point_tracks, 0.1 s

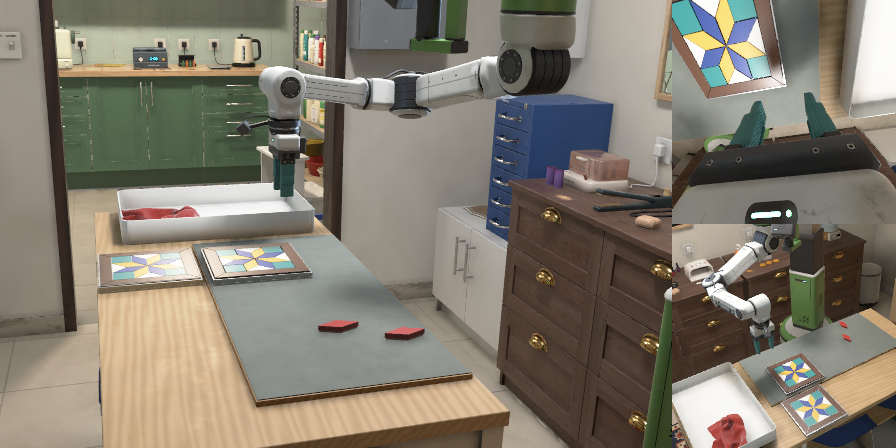R -116 -80 1715, -3 96 28, -29 -28 91, 55. Base. Camera 565, 2 -96 -28
0: (283.1, 132.7, 1.681)
1: (286.4, 190.8, 1.681)
2: (278.6, 182.7, 1.750)
base: (0.000, 0.000, 0.000)

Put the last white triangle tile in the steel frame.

0: (291.8, 127.7, 1.697)
1: (297.4, 187.0, 1.681)
2: (285.5, 175.8, 1.781)
